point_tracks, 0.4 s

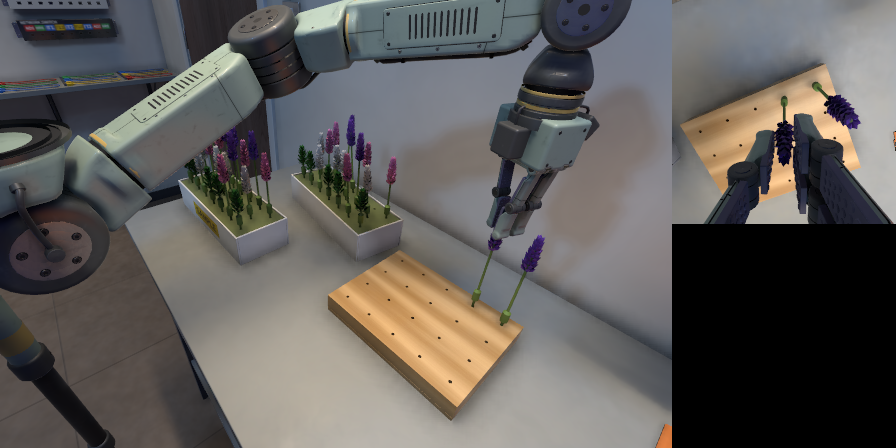R 231 -5 466, -3 82 57, 32 54 -78, 14. Base. Camera 461, 2 -82 -56
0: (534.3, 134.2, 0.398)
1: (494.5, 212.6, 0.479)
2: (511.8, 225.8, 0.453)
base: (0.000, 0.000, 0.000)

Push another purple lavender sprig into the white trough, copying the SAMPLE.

0: (541.8, 86.0, 0.378)
1: (499.7, 176.8, 0.458)
2: (516.5, 187.3, 0.434)
